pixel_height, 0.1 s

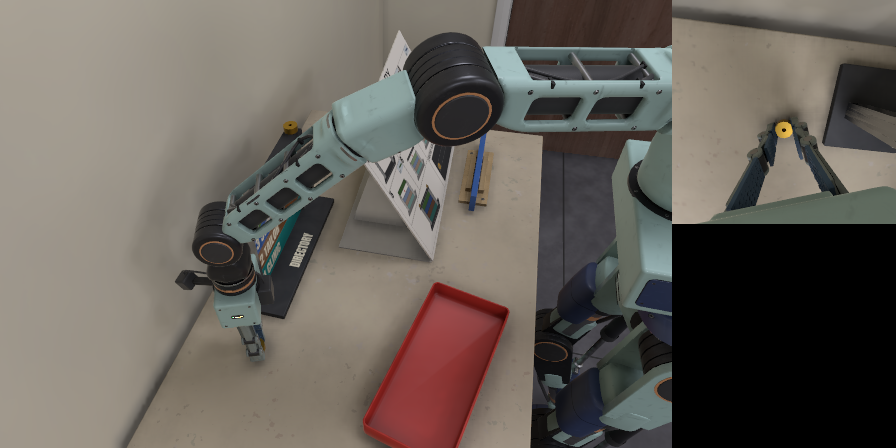R -191 789 479, 0 100 0, -9 0 100, 25. Base. Camera 812, -5 72 69, 100 7 0

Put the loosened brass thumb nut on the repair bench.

R255342023500500500517
